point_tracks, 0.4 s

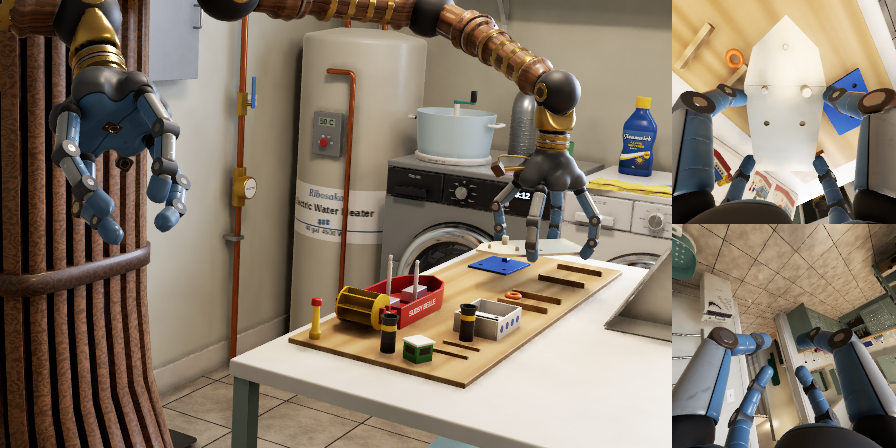R -212 -16 1031, 30 81 -50, 68 -55 -48, 56, tips 0 -38 179, 38 0 179, 0 38 179, -38 0 179. L 387 37 1844, -5 97 22, -90 -13 42, 141, tips 0 82 179, 78 -1 179, 2 -78 179, -79 2 179. Base. Camera 498, 6 -97 -22
0: (111.1, 120.2, 1.091)
1: (111.4, 227.4, 1.050)
2: (154.2, 186.7, 1.013)
3: (0.000, -0.038, 0.179)
4: (0.038, 0.000, 0.179)
5: (0.000, 0.038, 0.179)
6: (-0.038, 0.000, 0.179)
10: (548.1, 179.7, 1.818)
11: (500.5, 236.8, 1.878)
12: (585.4, 249.1, 1.811)
13: (0.000, 0.082, 0.179)
14: (0.078, -0.001, 0.179)
15: (0.002, -0.078, 0.179)
16: (-0.079, 0.002, 0.179)
base: (0.000, 0.000, 0.000)

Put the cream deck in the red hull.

0: (110.9, 120.8, 1.091)
1: (111.4, 228.0, 1.050)
2: (154.0, 187.5, 1.013)
6: (-0.037, 0.000, 0.179)
10: (514.0, 173.3, 1.753)
11: (484.5, 230.0, 1.842)
12: (532.6, 248.6, 1.715)
13: (0.000, 0.070, 0.179)
14: (0.061, 0.006, 0.178)
15: (-0.005, -0.060, 0.178)
16: (-0.061, -0.005, 0.178)
